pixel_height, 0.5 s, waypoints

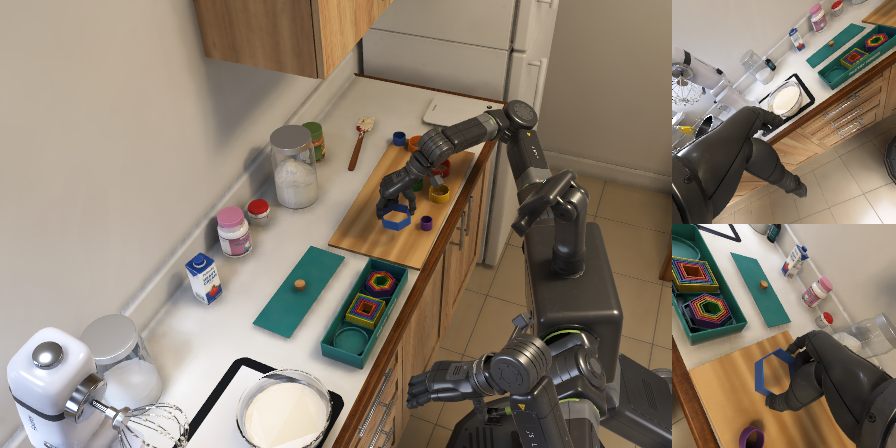R 82 1224 1324, 0 100 1, -99 0 -13, 47, tips 15 4 125, 15 88 126, 6 44 64, -10 41 57, -22 41 52. L 134 1048 640, 0 100 0, 90 0 -43, 96, tips 15 12 123, 21 -106 124, 4 -106 125, -13 -107 122, -28 -104 102. Base. Camera 1331, -4 69 73, 100 6 0

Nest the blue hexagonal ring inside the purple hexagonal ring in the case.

R384249104499459500485t500513500i501489500m500501499r499502498l500500500 L448401284 B500500500
